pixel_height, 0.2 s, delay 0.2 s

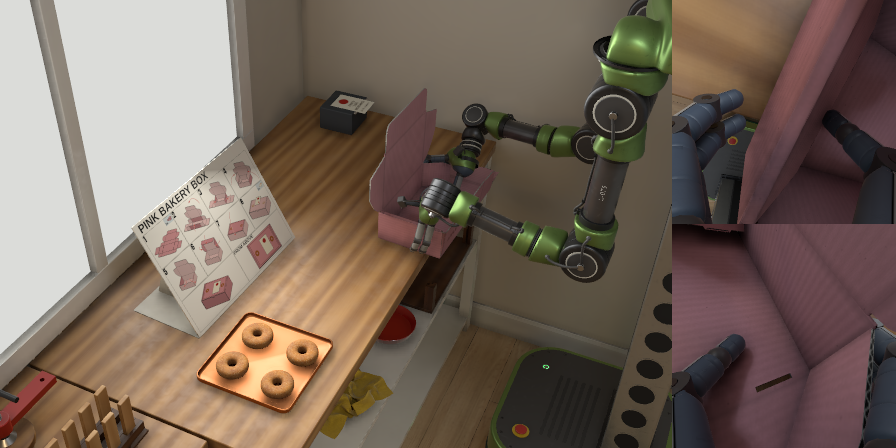R 258 1382 1973, -81 45 -38, -56 -40 72, 73, tips 0 -43 145, 12 49 146, -12 46 147. L 215 1369 1734, -18 96 22, 16 -19 97, 67, tips 0 42 145, 12 -42 147, -12 -41 146. Base. Camera 1414, 0 61 79, 100 0 0

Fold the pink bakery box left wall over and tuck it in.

R426188021505502501504t500495501i500497500m500500500 L409232041499519518485t500491500i500506500m500506500 B500500500
